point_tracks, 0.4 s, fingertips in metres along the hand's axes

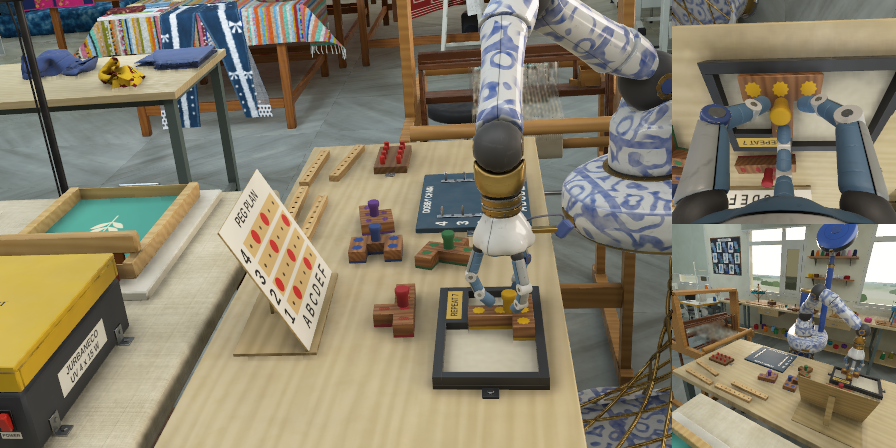R 268 114 1328, 13 90 41, -64 39 -66, 36, tips 0 -26 146, 22 13 146, -23 13 147. Base. Camera 727, -10 -91 -40
0: (502.1, 227.0, 1.279)
1: (515.2, 288.1, 1.347)
2: (496.9, 304.3, 1.310)
3 thumb: (0.000, -0.026, 0.146)
4 index: (0.022, 0.013, 0.146)
5 middle: (-0.023, 0.013, 0.147)
base: (0.000, 0.000, 0.000)

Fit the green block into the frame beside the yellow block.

0: (490.1, 185.7, 1.296)
1: (504.2, 247.7, 1.365)
2: (484.7, 263.4, 1.326)
3 thumb: (0.000, -0.028, 0.146)
4 index: (0.024, 0.014, 0.146)
5 middle: (-0.024, 0.014, 0.147)
